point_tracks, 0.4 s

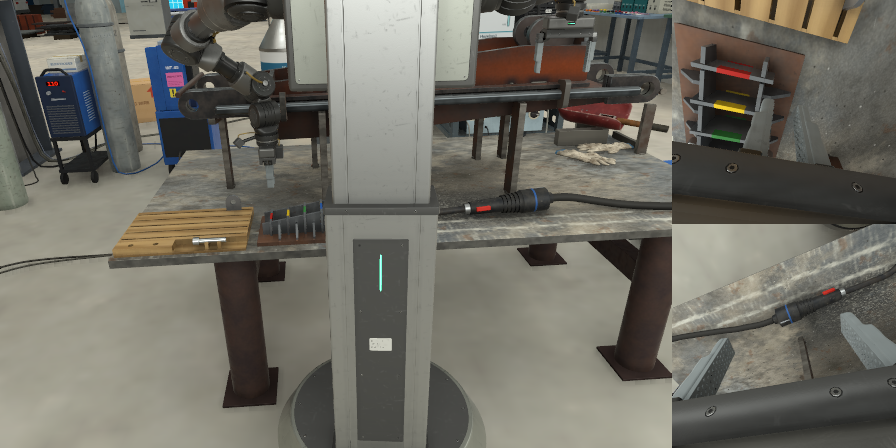R 576 -399 1317, 3 91 42, -100 0 8, 110. L -199 -129 1579, 3 91 42, -6 -42 91, 22. Base. Camera 678, -4 -91 -42
0: (568.2, 15.9, 1.267)
1: (587.3, 65.9, 1.312)
2: (534.6, 67.1, 1.323)
10: (266.4, 142.8, 1.529)
11: (270.2, 178.6, 1.598)
12: (269.4, 183.3, 1.560)
base: (0.000, 0.000, 0.000)

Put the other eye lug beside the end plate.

0: (568.3, 15.9, 1.267)
1: (587.4, 65.9, 1.312)
2: (534.7, 67.1, 1.323)
10: (234.1, 145.9, 1.558)
11: (239.6, 179.3, 1.635)
12: (238.2, 184.9, 1.599)
